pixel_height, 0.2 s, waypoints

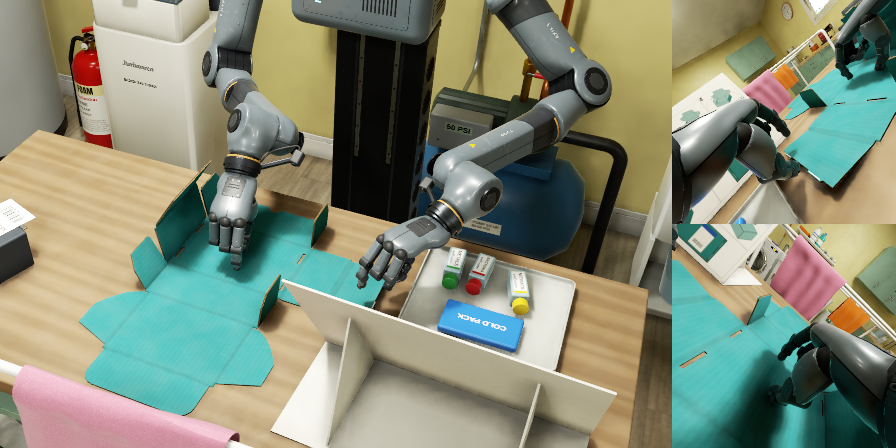R -139 976 1091, -5 98 -19, -24 -20 -95, 25, tips 17 18 123, 26 75 125, 6 44 75, -13 40 67. L 101 953 1001, -37 89 -28, 70 46 54, 25, tips 17 -18 124, 26 -75 125, 6 -44 75, -13 -40 67. Base. Camera 1001, 2 64 77, 100 -3 0

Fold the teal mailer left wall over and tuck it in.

R237259010500501500505t504494501i500500500m500500501r500500500 L375289032500500500499t500500500i500500500m500500500r500500500 B500500500
